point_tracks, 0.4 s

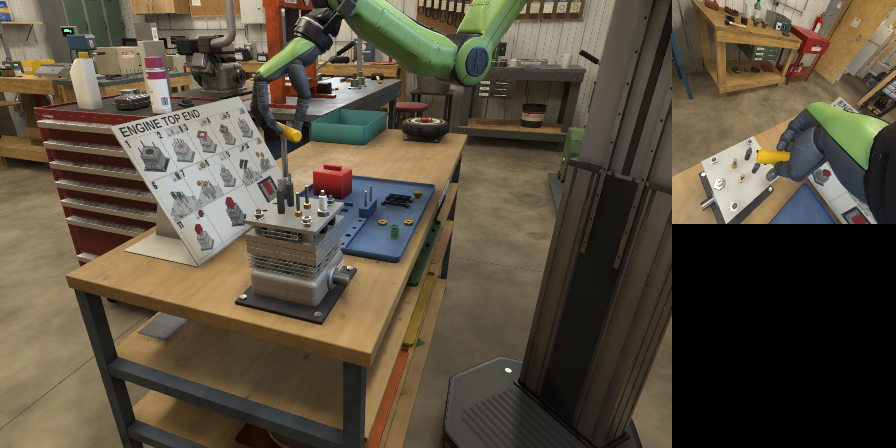R -84 -158 687, 8 96 26, -98 12 -14, 17, tips 12 28 124, 21 57 124, 5 64 126, -13 70 122. Base. Camera 1240, -1 -91 -42
0: (275.4, 47.3, 0.656)
1: (295.0, 125.0, 0.690)
2: (272.4, 126.9, 0.684)
3: (0.012, 0.028, 0.124)
4: (0.021, 0.057, 0.124)
5: (0.005, 0.064, 0.126)
6: (-0.013, 0.070, 0.122)
base: (0.000, 0.000, 0.000)

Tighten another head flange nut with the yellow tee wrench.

0: (274.9, 47.4, 0.658)
1: (297.6, 124.7, 0.692)
2: (269.0, 127.1, 0.685)
3: (0.013, 0.024, 0.124)
4: (0.021, 0.063, 0.125)
5: (0.005, 0.069, 0.126)
6: (-0.013, 0.075, 0.122)
